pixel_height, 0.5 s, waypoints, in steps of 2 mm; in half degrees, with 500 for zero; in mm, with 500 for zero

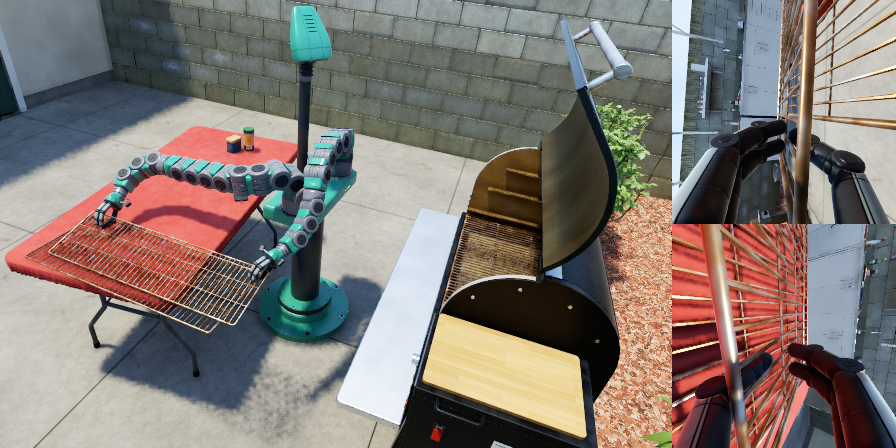R -922 1160 1600, -25 52 -82, -20 -85 -48, 16, tips 0 -21 147, 12 12 145, -12 12 145. L -232 1159 1309, -63 31 -71, 13 95 30, 2, tips 0 14 146, 12 -5 143, -12 -6 143. Camera 1974, 4 56 83, 100 -8 0

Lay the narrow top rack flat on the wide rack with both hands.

R105221409499498499529t500486497i500519501m500520501 L252277408500500500498t500470483i500519488m500517492
